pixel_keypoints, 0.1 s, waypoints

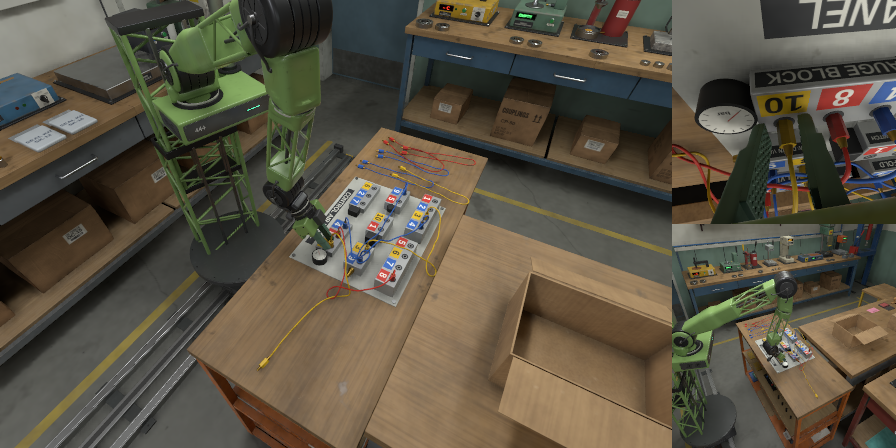R -19 63 1103, 52 69 50, 30 -70 65, 26. Base. Camera 883, 0 -68 -73

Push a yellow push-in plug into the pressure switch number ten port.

R463465437482517449485500452 B500500500
